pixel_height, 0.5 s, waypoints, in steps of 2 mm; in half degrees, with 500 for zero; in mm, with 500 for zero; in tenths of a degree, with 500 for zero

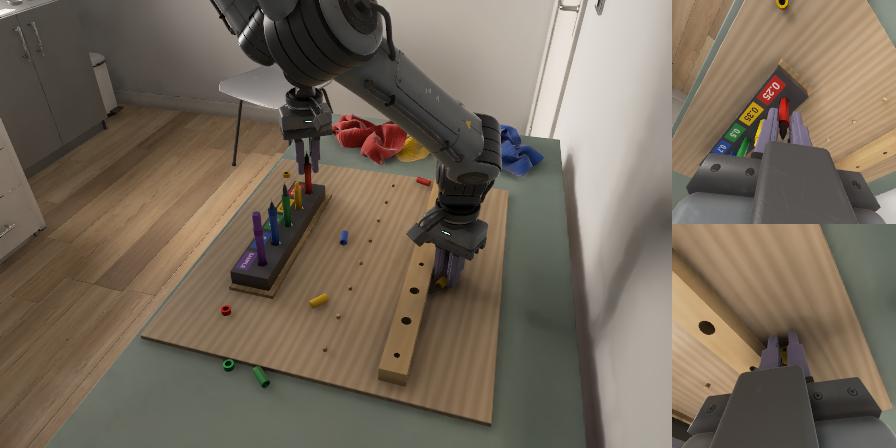R 185 603 674, 0 100 0, 75 0 -66, 14. L -65 518 917, -1 100 0, 97 1 23, 18. Base. Camera 1426, -1 59 81, 100 1 0

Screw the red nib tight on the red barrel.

R447274412500500500486 L306165454500495499482
